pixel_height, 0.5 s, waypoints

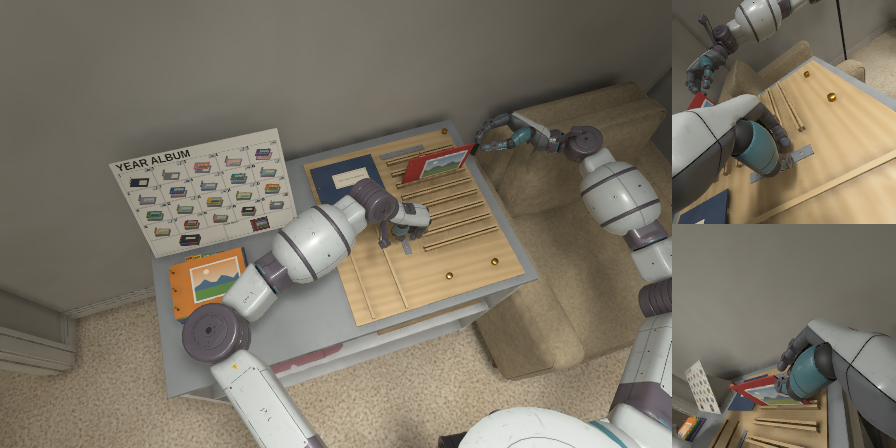R 421 926 718, -91 31 -27, -29 -1 96, 12, tips 21 42 154, 30 74 154, 6 75 154. L 199 1034 474, 1 100 0, -96 1 -29, 13, tips 22 -41 154, 30 -75 154, 6 -75 154. Base. Camera 1080, 0 90 44, 100 0 0

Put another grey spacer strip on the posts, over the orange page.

R470145143500500500499t500500500i500499500m500500500 L405236028500504500501t500500500m500500500 B500500500
